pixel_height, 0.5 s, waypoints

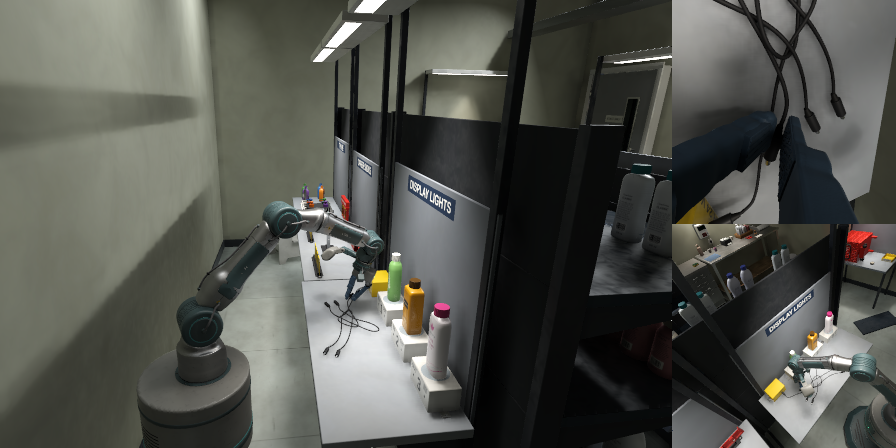R 65 729 1447, -30 95 11, -89 -32 32, 9. Base. Camera 776, 0 29 96, 100 -2 0

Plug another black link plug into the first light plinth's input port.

R353296051492572489496 B500500500
